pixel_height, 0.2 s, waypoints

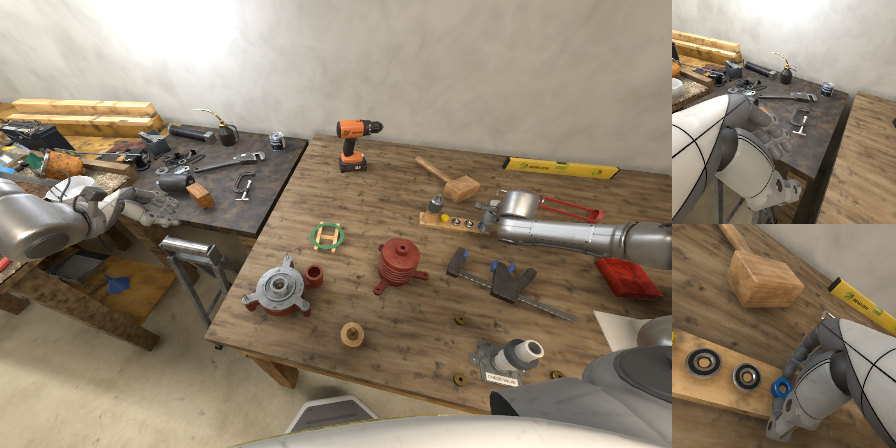R 524 668 570, 0 100 0, 45 0 89, 15, tips 16 28 122, 18 72 123, 7 47 80, -11 44 71. L -390 424 398, 54 77 35, 54 0 -84, 34, tips 14 -26 134, 26 -76 135, 7 -76 136, -11 -43 71. Base. Camera 689, 0 76 65, 100 0 0

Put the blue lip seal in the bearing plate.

R481225022500500500494t501504500i500495500m500500500r500500500 L171213265500500500499t500500500i500500500m500500500r500500499 B500500500
